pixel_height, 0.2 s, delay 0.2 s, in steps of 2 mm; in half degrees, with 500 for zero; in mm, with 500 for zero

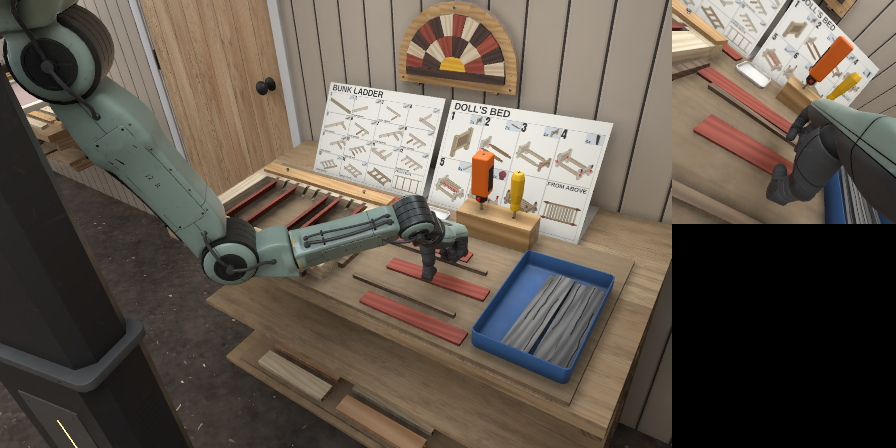R 153 764 916, 5 100 4, 63 -6 78, 28, tips 22 23 129, 22 89 130, 8 52 89, -13 49 79. Camera 1642, -7 56 83, 99 12 0

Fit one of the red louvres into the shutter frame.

R436271429499495502500t500500500m500500500r500500500
